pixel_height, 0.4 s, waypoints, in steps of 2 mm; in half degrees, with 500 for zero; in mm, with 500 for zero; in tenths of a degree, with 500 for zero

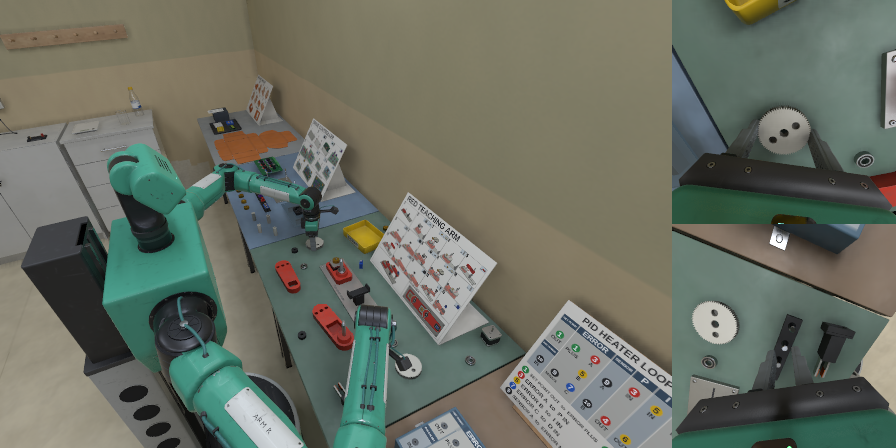R 56 851 522, 0 100 0, -58 0 -82, 23. L -128 898 1143, 0 100 0, -3 0 -100, 71. Base. Camera 1713, -3 58 81, 100 4 0

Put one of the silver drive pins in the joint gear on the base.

R370377423499500499500 L314238418500486500491 B500500500
